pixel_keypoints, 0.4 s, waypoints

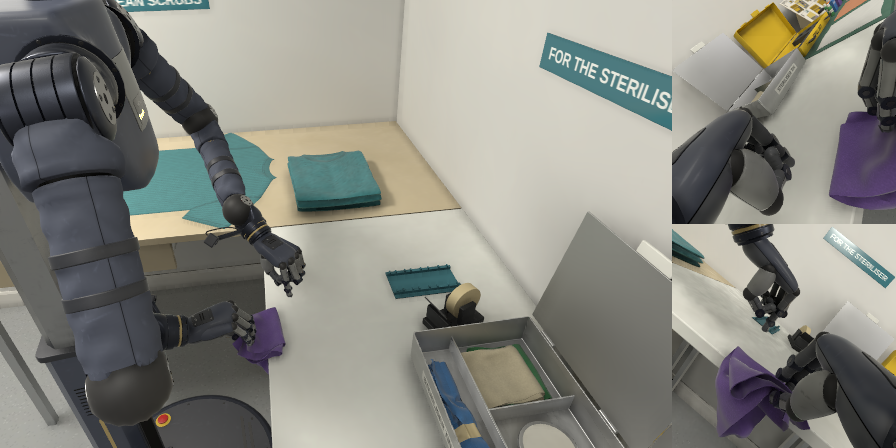R -192 229 949, 53 54 66, 74 -68 -3, 1, tips 15 34 125, 22 51 126, 3 50 126, -13 47 122, -28 49 109. L -107 154 1014, 28 90 34, -71 -5 70, 0, tips 21 -45 81, 17 -48 125, 6 -44 74, -10 -40 67, -22 -39 60. Base. Camera 1611, -1 -83 -56

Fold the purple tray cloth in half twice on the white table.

R369623505407661504411654504t501513496i499492497m501496498r500500500l500500500 L423555470t500500500i500500500m500500501r500500500l500500500 B500500500
